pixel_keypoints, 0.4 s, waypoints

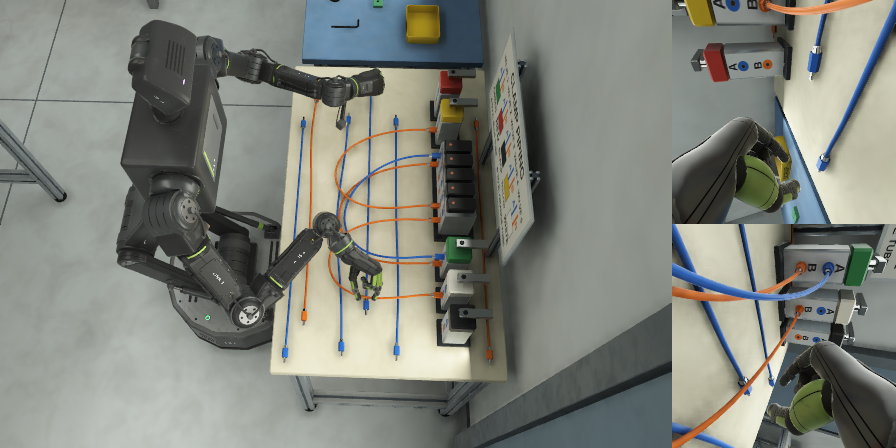R 80 189 1610, 0 97 23, 100 2 -6, 13, tips 15 27 125, 15 67 125, 6 43 74, -10 40 66, -21 39 60. L 110 -443 1898, 6 -46 89, -100 -2 5, 14, tips 15 -27 124, 15 -67 126, 6 -44 74, -10 -40 66, -22 -39 60. Base. Camera 1607, -1 -42 -91

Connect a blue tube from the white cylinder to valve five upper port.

R530549510525614510534614510t500499500i500500500m500500500r500500500l500500500 L534313510531296509537296509t501492498i502509497m500500499r500500499l501500499 B500500500
